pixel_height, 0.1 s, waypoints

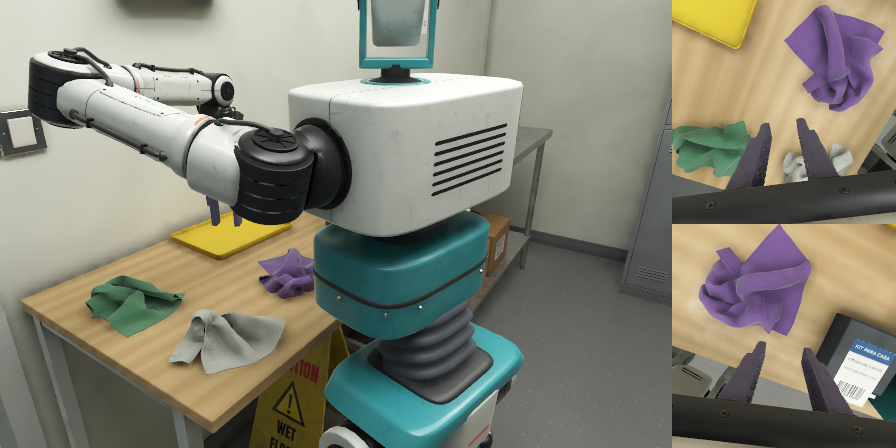R -3 403 1013, 0 100 0, 36 0 93, 49. L -229 369 919, 0 100 -1, 100 0 -9, 35. Base. Camera 536, 0 38 92, 100 1 0

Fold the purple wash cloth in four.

R334220123500501500499 L230219157501509500501 B500500500
